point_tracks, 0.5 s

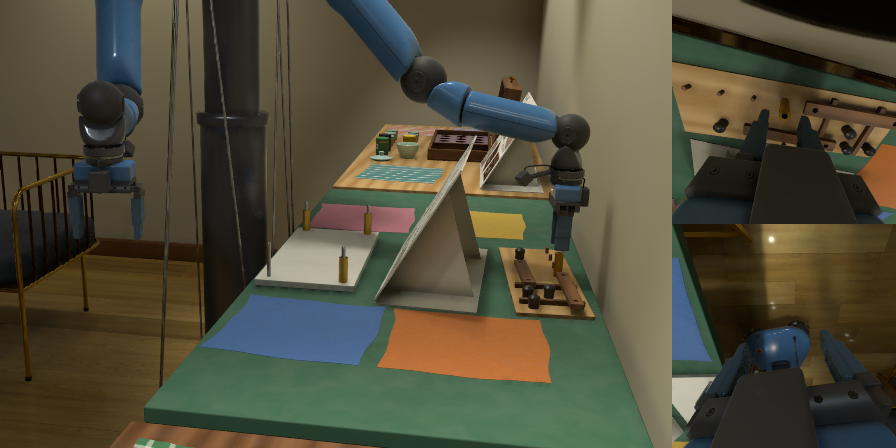R -398 12 1425, -2 97 26, -100 -2 -1, 94. L 459 36 1666, -2 97 26, -12 25 -96, 40. Base. Camera 1338, 2 -97 -26
0: (103.6, 162.4, 1.394)
1: (140.1, 230.5, 1.426)
2: (74.9, 229.5, 1.425)
10: (564.6, 183.0, 1.635)
11: (561.4, 244.6, 1.637)
12: (557.1, 236.6, 1.695)
base: (0.000, 0.000, 0.000)

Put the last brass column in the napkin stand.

0: (103.6, 162.4, 1.394)
1: (140.1, 230.5, 1.425)
2: (74.8, 229.5, 1.425)
10: (563.3, 196.9, 1.640)
11: (560.7, 258.2, 1.643)
12: (556.5, 249.6, 1.700)
